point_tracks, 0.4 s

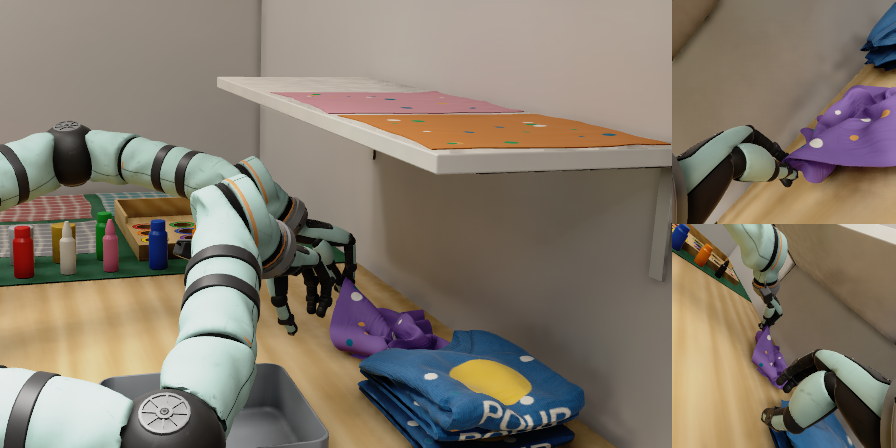R -38 107 1091, 13 89 44, 57 -43 70, 32, tips 13 17 104, 18 62 105, 4 61 106. L 10 89 1343, 21 93 31, -91 31 -29, 0, tips 14 -38 105, 18 -46 106, 4 -35 103. Base. Camera 1232, 3 -97 -23
0: (286.6, 223.2, 1.039)
1: (289.0, 325.9, 1.073)
2: (315.0, 303.8, 1.110)
3: (0.013, 0.017, 0.104)
4: (0.018, 0.062, 0.105)
5: (0.004, 0.061, 0.106)
10: (323.4, 207.1, 1.306)
11: (335.4, 287.3, 1.340)
12: (348.0, 282.8, 1.346)
13: (0.014, -0.038, 0.105)
14: (0.018, -0.046, 0.106)
15: (0.004, -0.035, 0.103)
base: (0.000, 0.000, 0.000)

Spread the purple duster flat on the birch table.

0: (286.7, 223.3, 1.039)
1: (289.0, 326.0, 1.073)
2: (315.1, 303.9, 1.110)
5: (0.004, 0.061, 0.105)
10: (318.3, 205.0, 1.310)
11: (331.2, 284.7, 1.345)
12: (343.9, 280.1, 1.350)
13: (0.018, -0.074, 0.085)
14: (0.016, -0.021, 0.094)
15: (0.005, -0.027, 0.098)
